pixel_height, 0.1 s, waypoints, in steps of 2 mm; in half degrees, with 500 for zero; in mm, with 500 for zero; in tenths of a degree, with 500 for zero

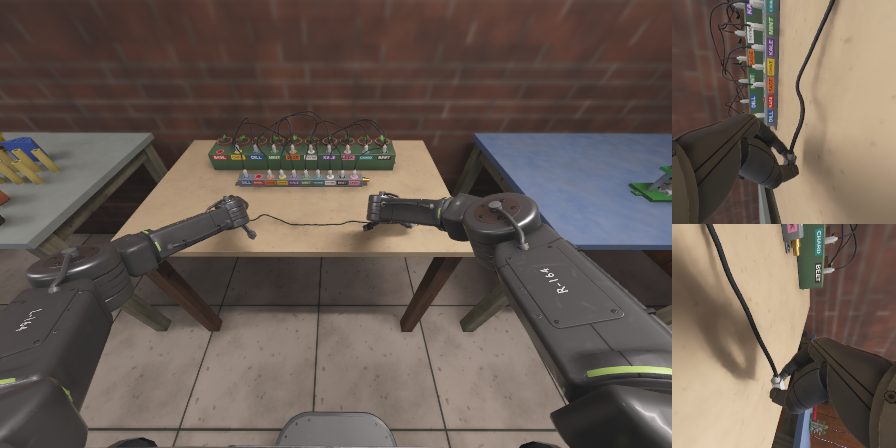R 241 560 523, 67 74 -11, 17 -1 99, 4, tips 13 28 103, 13 51 104, 6 38 52, -8 35 47, -18 35 43. L -343 558 552, -65 73 19, -26 2 -97, 3, tips 13 -27 104, 13 -49 106, 6 -37 54, -8 -34 48, -18 -34 44. Base. Camera 1409, 0 73 68, 100 0 0

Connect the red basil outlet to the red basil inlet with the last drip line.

R408206457511513528496t501514495i502487495m500499501r500501499l500500500 L240201453504471474497t501488496i502513496m500500498r500500500l500499499
